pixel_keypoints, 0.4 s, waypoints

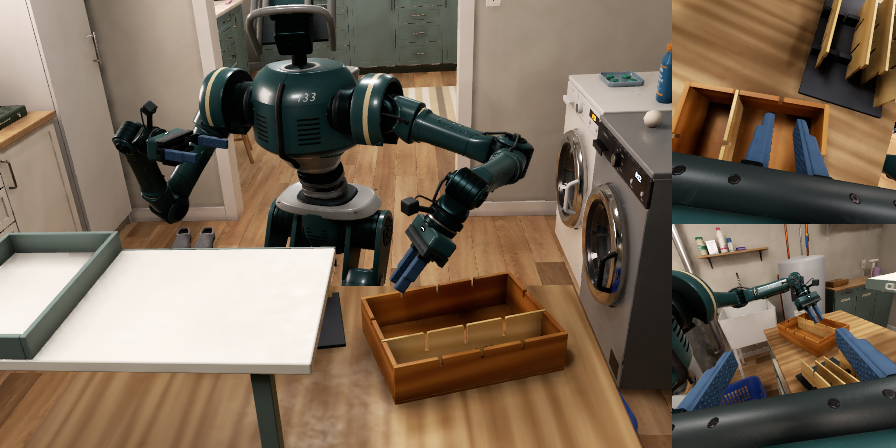R -278 -159 1392, 92 18 -34, -38 35 -85, 110. L 117 105 1180, -55 80 23, -18 -37 91, 22. Base. Camera 1632, -7 -89 -44

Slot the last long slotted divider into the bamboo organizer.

R326378500 L524487554489552556491568558 B500500500
